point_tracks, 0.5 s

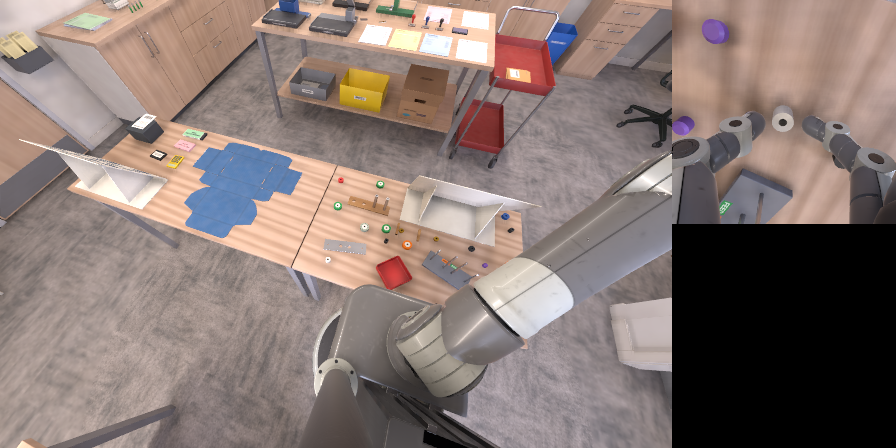R 621 260 876, 0 48 88, -15 87 -47, 36, tips 0 -31 175, 30 124 157, 0 28 178, -30 125 157. Base. Camera 1722, 0 -48 -88
0: (517.7, 282.7, 0.770)
1: (494.5, 283.2, 0.889)
2: (497.2, 297.8, 0.863)
3: (0.000, -0.031, 0.175)
4: (0.030, 0.124, 0.157)
5: (0.000, 0.028, 0.178)
6: (-0.030, 0.125, 0.157)
base: (0.000, 0.000, 0.000)

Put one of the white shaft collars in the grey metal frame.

0: (515.9, 283.3, 0.778)
1: (493.1, 283.6, 0.897)
2: (495.8, 298.2, 0.870)
3: (0.000, -0.031, 0.176)
4: (0.030, 0.125, 0.157)
6: (-0.030, 0.126, 0.156)
base: (0.000, 0.000, -0.001)
